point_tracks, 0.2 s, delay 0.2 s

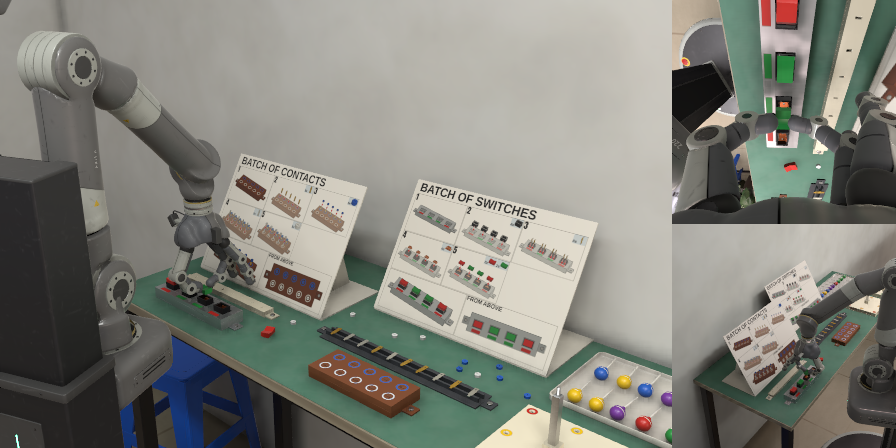R -283 139 1649, 2 94 34, 70 -25 67, 12, tips 0 -20 158, 30 100 174, 0 15 160, -30 100 173. Base. Camera 760, -1 -94 -35
0: (199.9, 235.2, 1.609)
1: (198.1, 289.3, 1.639)
2: (210.0, 284.8, 1.660)
3: (0.000, -0.020, 0.158)
4: (0.030, 0.100, 0.174)
5: (0.000, 0.015, 0.160)
6: (-0.030, 0.100, 0.173)
base: (0.000, 0.000, 0.000)

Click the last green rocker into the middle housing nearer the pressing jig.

0: (199.7, 237.1, 1.610)
1: (199.9, 290.1, 1.645)
2: (207.3, 287.2, 1.659)
3: (0.000, -0.017, 0.156)
4: (0.030, 0.101, 0.173)
5: (0.000, 0.010, 0.158)
